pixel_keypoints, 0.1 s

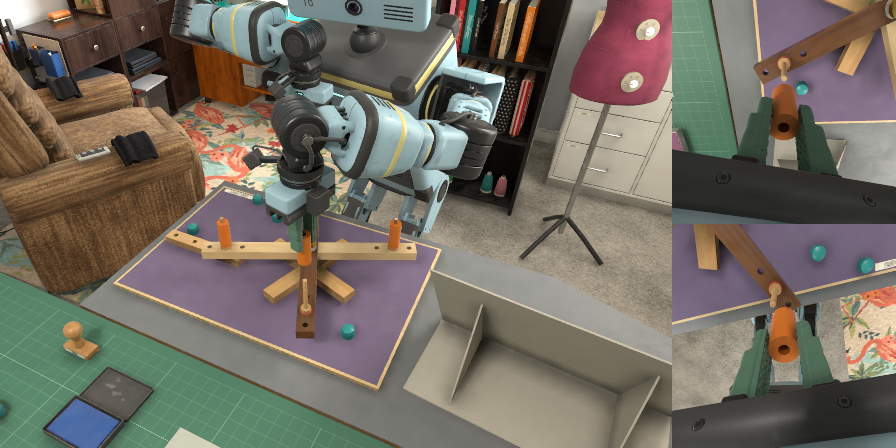R -67 -201 1126, -2 78 62, -90 -28 33, 23. L -54 25 836, -1 78 62, 63 -48 61, 21. Base. Camera 798, 1 -78 -62

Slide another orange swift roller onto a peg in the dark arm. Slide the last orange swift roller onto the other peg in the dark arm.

R473289493479367497470365490 L464432501471517494462527508 B500500500
